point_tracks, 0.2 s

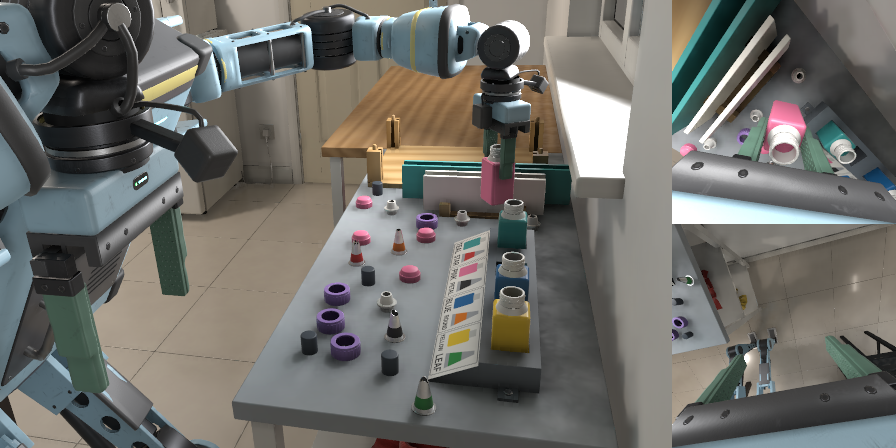R -142 69 466, 5 91 41, -23 41 -88, 110. L 281 -98 1143, 5 92 40, 29 37 -89, 43. Base. Camera 515, -5 -91 -41
0: (101.5, 158.6, 0.418)
1: (175.5, 275.8, 0.524)
2: (83.2, 376.2, 0.409)
10: (500.1, 97.8, 1.096)
11: (506.2, 171.8, 1.115)
12: (487.9, 161.3, 1.171)
base: (0.000, 0.000, 0.000)

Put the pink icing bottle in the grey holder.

0: (101.2, 158.4, 0.417)
1: (175.3, 275.6, 0.524)
2: (82.9, 376.0, 0.409)
10: (503.9, 78.2, 1.051)
11: (507.6, 155.4, 1.073)
12: (493.2, 145.7, 1.125)
